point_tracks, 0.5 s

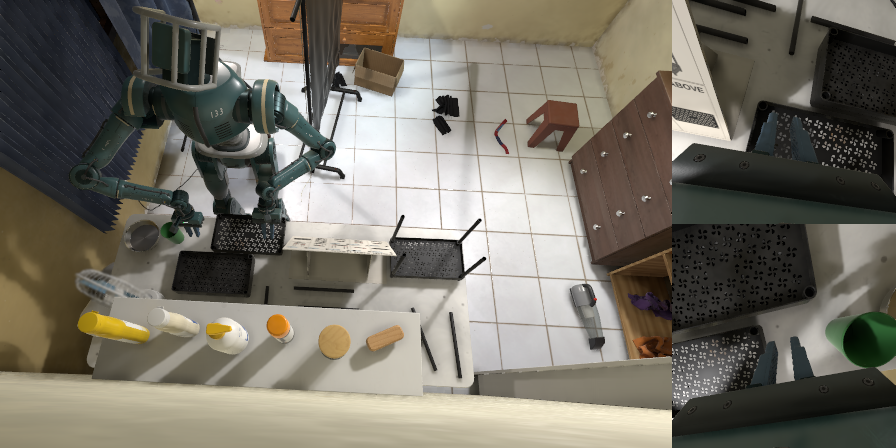R -590 40 1569, -3 62 78, -100 -6 0, 19. L -281 48 1569, -4 85 53, -100 -5 0, 19. Base. Camera 1582, 2 -39 -92
0: (185.3, 214.2, 1.475)
1: (197.9, 232.9, 1.569)
2: (188.5, 232.4, 1.569)
10: (265.8, 209.6, 1.506)
11: (262.7, 234.4, 1.570)
12: (272.2, 234.8, 1.569)
base: (0.000, 0.000, 0.000)

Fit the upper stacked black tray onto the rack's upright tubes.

0: (166.1, 235.5, 1.438)
1: (180.9, 251.4, 1.537)
2: (171.2, 250.9, 1.537)
10: (248.4, 231.8, 1.462)
11: (246.4, 255.0, 1.533)
12: (256.1, 255.5, 1.533)
